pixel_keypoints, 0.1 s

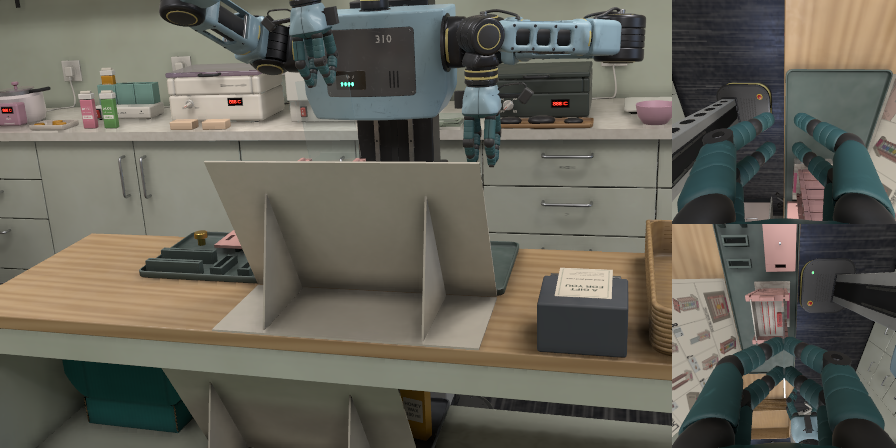R -28 -267 1586, 18 94 28, 31 -32 90, 0, tips 19 -6 129, 19 6 130, -19 6 130, -19 -6 130. L 271 -124 1598, 7 95 30, -31 31 -90, 19, tips 19 18 131, 19 -18 131, -19 -17 131, -19 17 131. Base. Camera 555, -7 -95 -30

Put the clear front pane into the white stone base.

R472184501482284499486282503t500526483i500460466m500462466r500540465 L643302500643402498646394502t500500500i500500500m500500500r500500500 B500500500
